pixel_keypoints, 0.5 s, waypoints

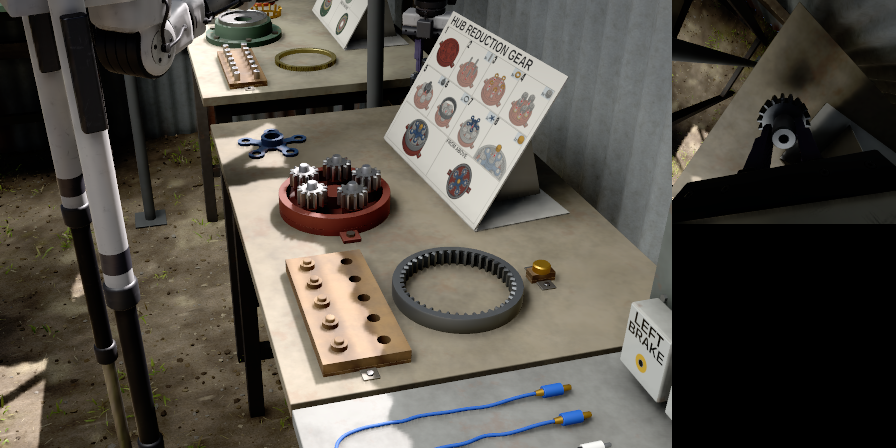R 204 -349 1805, 2 86 51, 92 19 -35, 30. Base. Camera 726, -1 -87 -50

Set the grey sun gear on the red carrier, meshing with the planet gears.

R543158496534237495550240498 B500500500
